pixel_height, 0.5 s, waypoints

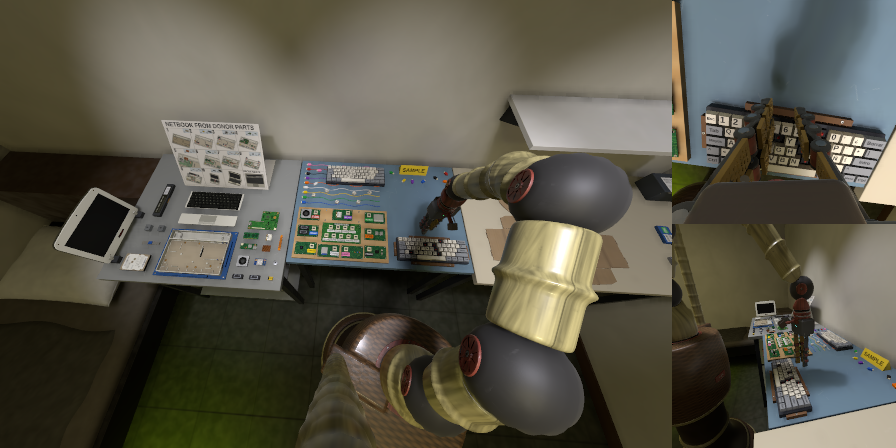R 382 841 405, 0 100 -1, 99 0 16, 26. Base. Camera 919, 0 89 45, 100 0 0

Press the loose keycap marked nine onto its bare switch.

R392199078501467501500
